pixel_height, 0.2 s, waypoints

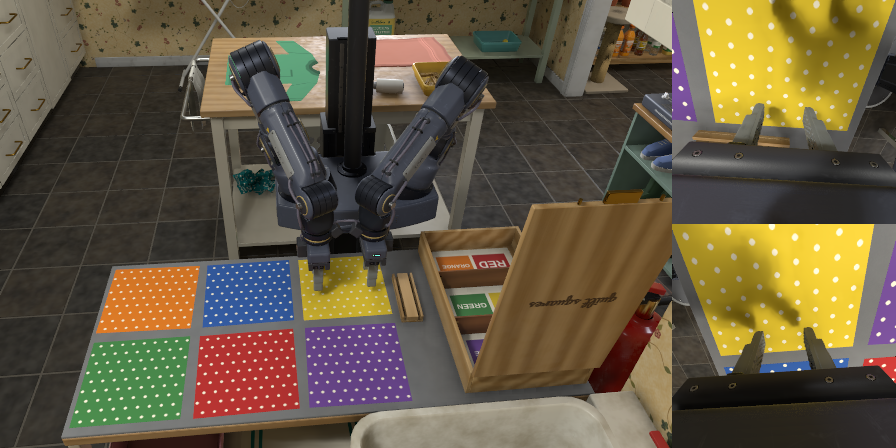R -26 910 948, 0 100 1, 11 1 -99, 46. L 96 909 962, 0 100 1, -11 -1 99, 47. Base. Camera 946, 1 62 78, 100 -2 0

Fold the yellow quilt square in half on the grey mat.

R316281019499500500500 L368277020500500500500 B500500500
